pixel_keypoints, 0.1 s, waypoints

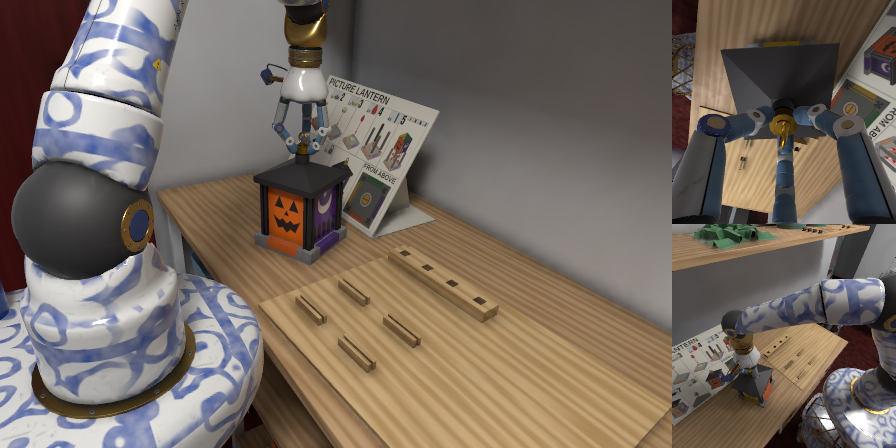R -63 -151 899, -5 88 48, 90 -17 41, 21, tips 0 -19 146, 16 10 146, -15 10 146. Base. Camera 496, 5 -89 -46

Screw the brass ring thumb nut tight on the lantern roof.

R467286500459381505472381492t500507497i490494495m509492495 B500500501
